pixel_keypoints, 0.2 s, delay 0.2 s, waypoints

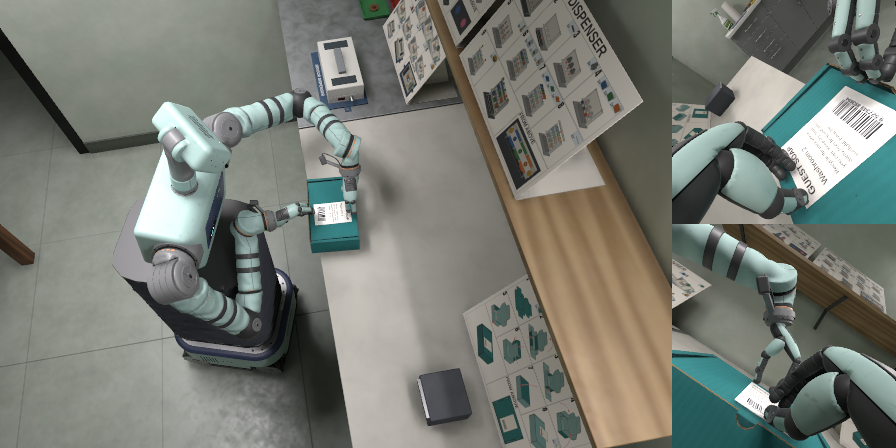R -85 -38 1672, 67 3 74, 69 -38 -62, 4, tips 13 31 103, 17 46 104, 4 48 104. L 41 -59 1687, 4 46 89, -14 -88 46, 21, tips 13 -23 105, 18 -57 106, 3 -57 106. Base. Camera 1526, -4 -49 -87

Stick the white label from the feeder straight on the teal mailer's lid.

R440482494459486503467479502t499495502i501507501m500504501 L512443503511461505514482502t500500500i499498501m500500500 B500500500
